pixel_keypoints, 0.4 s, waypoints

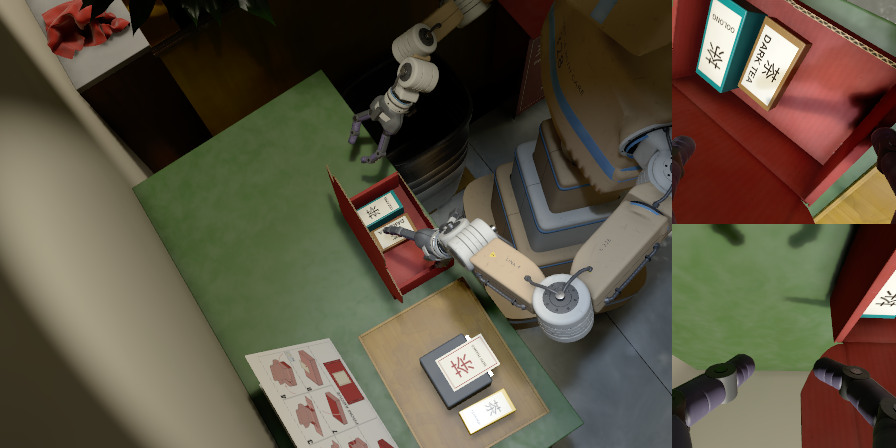R 54 -174 1714, -50 59 63, 48 80 -37, 40, tips 0 -28 146, 0 28 146. L 172 52 1631, -29 8 95, 82 53 20, 123, tips 0 69 147, 0 -71 147. Base. Camera 2549, -14 -33 -93

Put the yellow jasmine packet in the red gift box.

R551333500515370501530403499t500501500i500500500 L612556482629568482563561488t500503500i500499500 B500500500
